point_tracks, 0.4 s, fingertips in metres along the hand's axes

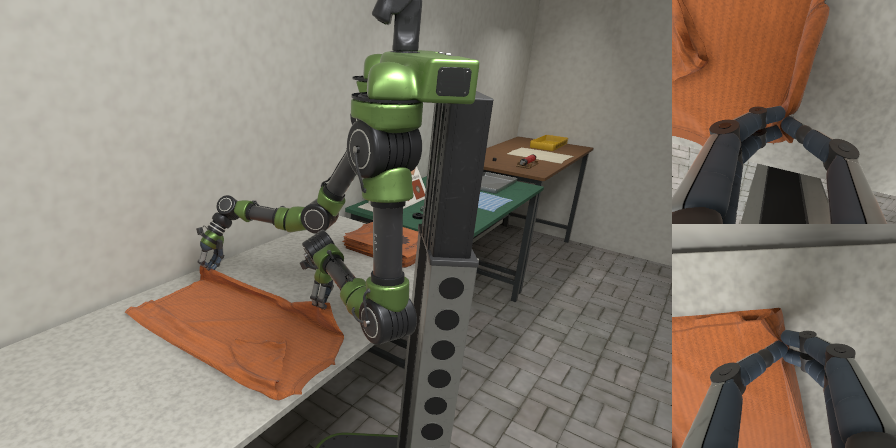R -458 155 1771, -20 85 48, 59 -29 76, 0, tips 0 -5 142, 12 5 144, -12 6 144. L -43 244 1506, -12 91 40, 44 -31 84, 0, tips 0 6 142, 12 -7 144, -12 -7 144. Base. Camera 1670, 3 -93 -36
0: (211.3, 237.9, 1.713)
1: (206.7, 266.6, 1.763)
2: (211.0, 264.7, 1.778)
3 thumb: (0.000, -0.005, 0.142)
4 index: (0.012, 0.005, 0.144)
5 middle: (-0.012, 0.006, 0.144)
10: (325.6, 268.3, 1.458)
11: (322.7, 300.6, 1.514)
12: (319.6, 303.6, 1.498)
13 thumb: (0.000, 0.006, 0.142)
14 index: (0.012, -0.007, 0.144)
15 middle: (-0.012, -0.007, 0.144)
base: (0.000, 0.000, 0.000)

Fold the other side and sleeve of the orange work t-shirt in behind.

0: (207.5, 238.7, 1.695)
1: (202.8, 267.1, 1.749)
2: (207.2, 265.0, 1.764)
3 thumb: (0.000, 0.003, 0.138)
4 index: (0.012, -0.002, 0.141)
5 middle: (-0.012, -0.001, 0.142)
10: (320.3, 270.2, 1.431)
11: (317.2, 302.2, 1.492)
12: (314.0, 305.3, 1.475)
13 thumb: (0.000, -0.018, 0.126)
14 index: (0.012, 0.012, 0.134)
15 middle: (-0.012, 0.013, 0.134)
